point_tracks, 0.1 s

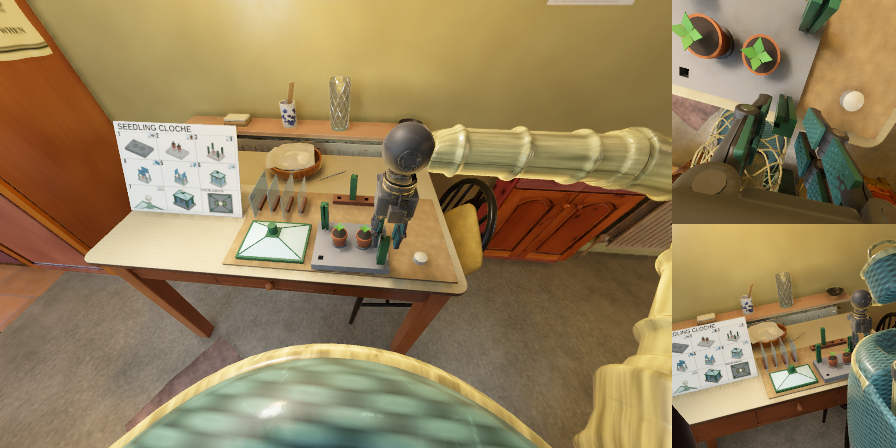R 124 30 555, 0 69 72, 100 6 -6, 38. Camera 1320, 0 -70 -72
0: (394.4, 197.6, 0.468)
1: (373.2, 234.4, 0.556)
2: (396.9, 236.0, 0.553)

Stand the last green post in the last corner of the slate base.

0: (392.4, 182.6, 0.466)
1: (371.4, 221.8, 0.555)
2: (395.2, 223.5, 0.551)
